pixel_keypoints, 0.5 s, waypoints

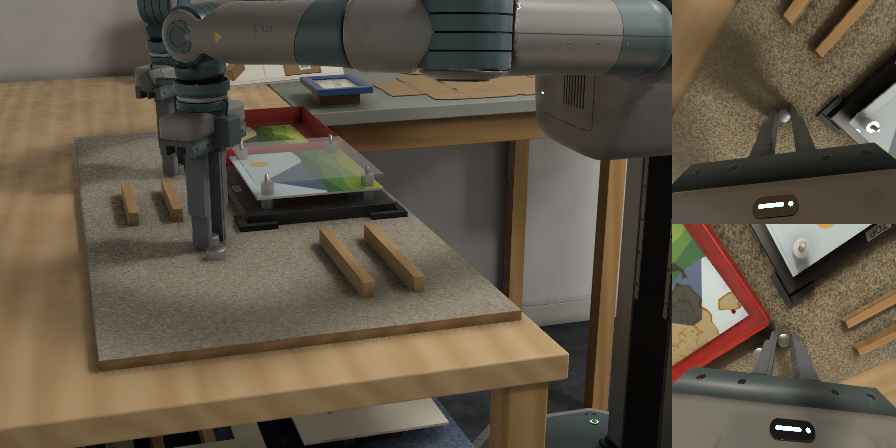R -258 -96 1674, 2 95 31, -43 28 -86, 24. L -163 14 1335, 1 95 31, 42 -28 86, 24. Base. Camera 452, -1 -95 -31

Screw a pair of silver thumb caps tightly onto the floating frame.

R335252490346359489334367492 L367316489379449487365460491 B500500500
